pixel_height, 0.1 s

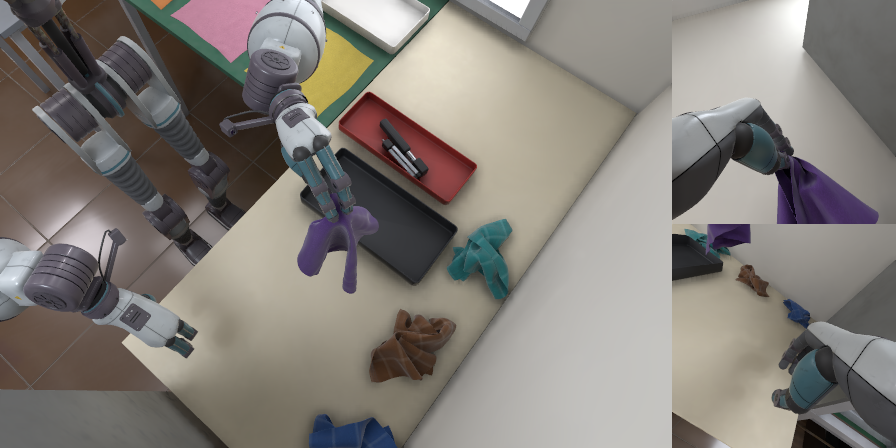R -320 935 123, -1 100 0, 83 1 -56, 39, tips 21 28 153, 30 88 155, 6 88 155. L -1 653 266, 45 46 -76, -24 89 40, 0, tips 20 -48 154, 31 -63 155, 6 -62 155. Base. Camera 1047, 0 94 34, 100 0 0

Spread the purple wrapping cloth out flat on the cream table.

R172326112500500500499t500500500i500500500m500500500 L333206394500500500501t503478493i498514495m501506497 B500500500
